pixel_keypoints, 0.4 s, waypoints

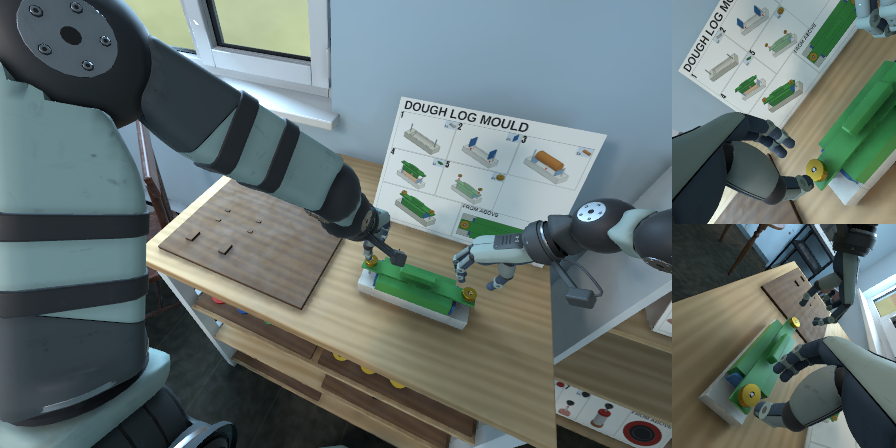R 248 99 531, -1 68 73, -90 -32 29, 35, tips 13 14 104, 19 61 105, 6 61 105, -9 36 50. L 73 43 580, 2 67 74, -49 65 -58, 34, tips 14 -16 105, 20 -63 106, 4 -62 105, -9 -35 50. Base. Head 24 47. Camera 1400, 0 -68 -73

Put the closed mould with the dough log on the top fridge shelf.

R666514500656607466622556529t500488500i500514500m500515500r500498505 L542477482539568473557515494t499518500i500482500m501482500r500502505 B500500500
